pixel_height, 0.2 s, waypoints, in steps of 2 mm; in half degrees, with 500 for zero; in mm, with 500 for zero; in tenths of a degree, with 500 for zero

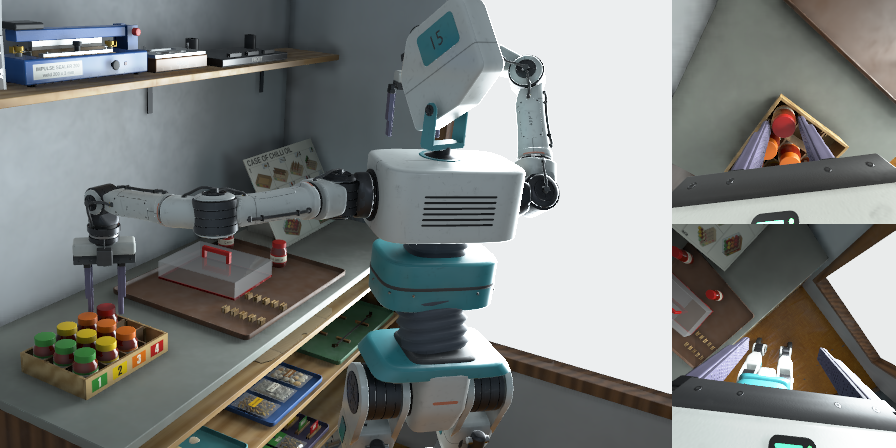R 244 401 1963, 0 100 0, 97 0 24, 128. L -463 752 1463, 0 100 0, 96 0 29, 52. Base. Camera 1679, 3 33 94, 100 -8 0

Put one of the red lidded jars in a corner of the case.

R412131639 L105307463500500500514 B500500500
